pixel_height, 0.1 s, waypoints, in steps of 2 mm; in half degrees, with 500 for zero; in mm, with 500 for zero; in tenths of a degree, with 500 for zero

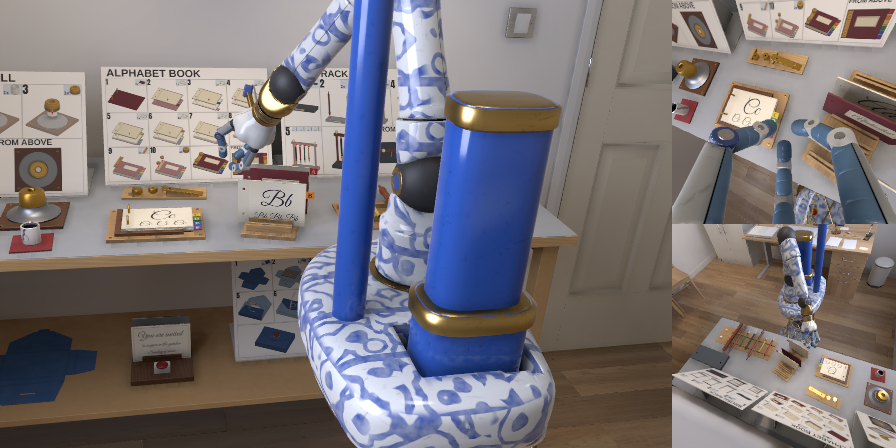R -189 506 1439, -48 76 43, 86 51 7, 20, tips 0 -18 146, 16 9 146, -15 9 147. Base. Camera 1476, 3 41 91, 100 -6 0

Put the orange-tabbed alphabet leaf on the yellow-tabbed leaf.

R239155486500488500499t500499500i500500500m500500500 B500500500
